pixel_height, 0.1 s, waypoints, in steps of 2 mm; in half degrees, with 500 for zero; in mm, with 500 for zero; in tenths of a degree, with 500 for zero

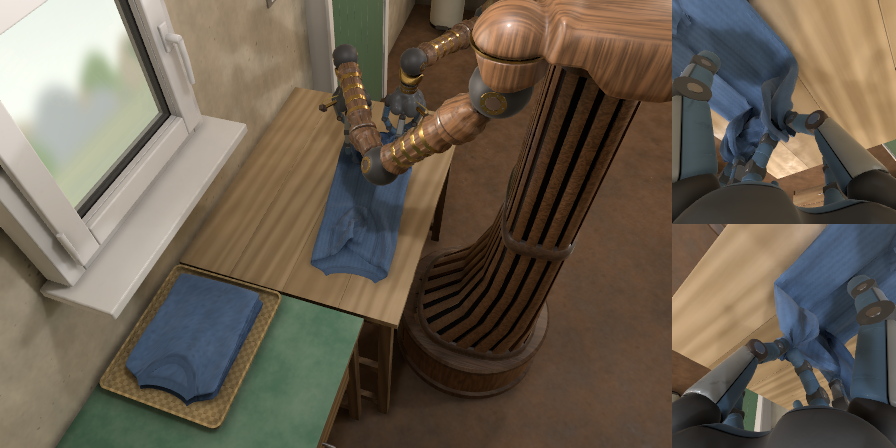R 156 1199 1393, -10 99 3, -97 -10 22, 1, tips 0 -1 177, 116 0 177, 0 20 177, -115 0 177. L 0 1200 1422, 8 100 -2, -97 9 22, 1, tips 0 8 179, 116 0 177, 0 -12 179, -116 0 177. Base. Camera 2135, -4 77 63, 100 6 0

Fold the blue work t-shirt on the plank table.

R400130478500500500499t500528478i500500500m500459470r499500500 L351127477500500500499t500468475i500500500m500544463r500500500 B499500500
